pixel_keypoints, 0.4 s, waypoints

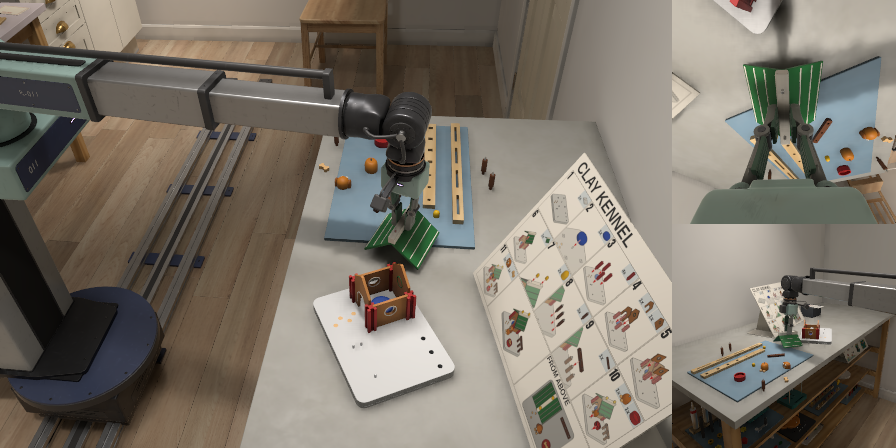R 127 -10 1132, 5 69 73, -87 -32 37, 14. Camera 826, -4 -75 -66

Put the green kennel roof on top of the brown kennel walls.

R566369423571455428557446428
